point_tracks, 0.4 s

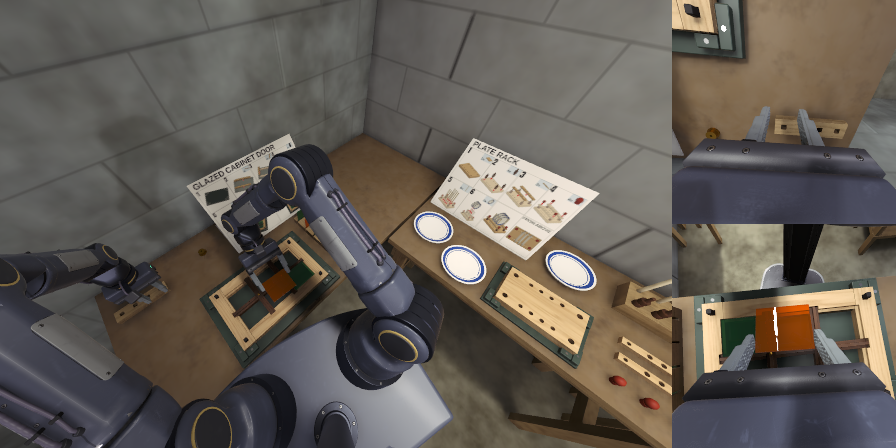R -199 173 722, 33 84 43, -73 51 -44, 84. L -563 217 697, 0 58 81, -71 57 -41, 39. Base. Camera 767, 0 -58 -81
0: (255.5, 247.3, 0.670)
1: (286.8, 267.1, 0.745)
2: (259.1, 287.2, 0.699)
10: (124.9, 278.2, 0.599)
11: (144.0, 299.7, 0.685)
12: (163.9, 286.3, 0.709)
base: (0.000, 0.000, 0.000)

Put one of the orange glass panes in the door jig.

0: (249.4, 257.1, 0.694)
1: (282.3, 274.4, 0.763)
2: (257.4, 294.9, 0.722)
10: (125.0, 278.1, 0.599)
11: (144.1, 299.7, 0.684)
12: (164.1, 286.2, 0.709)
